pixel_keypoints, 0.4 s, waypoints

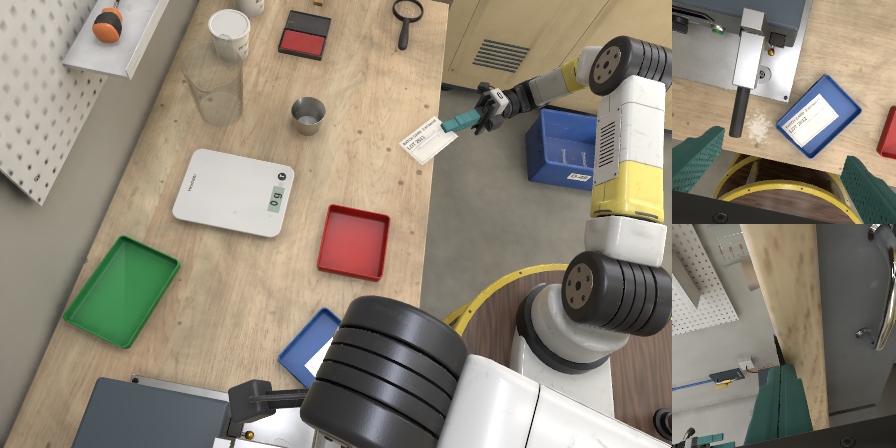R 262 -227 1081, -89 38 -27, -10 42 90, 0. L 1 195 486, -10 41 90, 17 -89 43, 110. Camera 863, 10 -41 -91

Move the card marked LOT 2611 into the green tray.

R659294411617315407615324409 L515762499510681500489866500
